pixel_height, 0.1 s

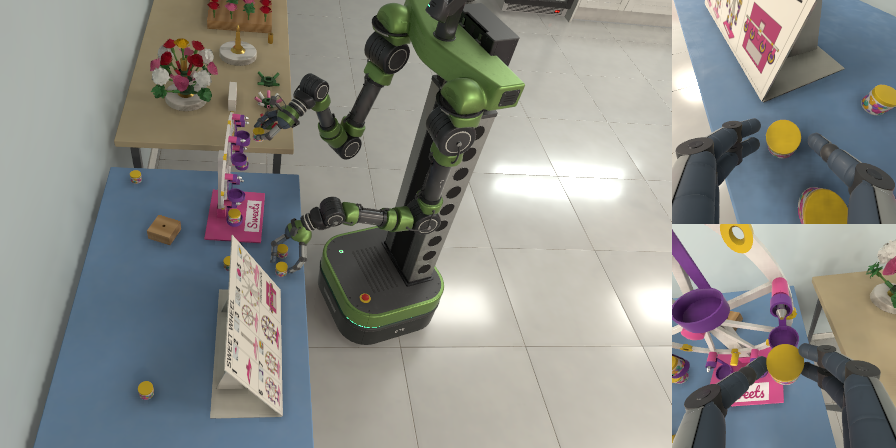R -101 1213 1527, -75 66 0, -3 -3 100, 31, tips 0 -24 145, 12 24 146, -12 24 146. L 13 1457 1167, -36 67 -65, -87 0 49, 51, tips 0 35 145, 12 -33 146, -12 -34 147. Base. Camera 1495, 9 73 68, 99 -13 0

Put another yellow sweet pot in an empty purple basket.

R259131282500500500485t500510497i500491498m500490497 L281265030
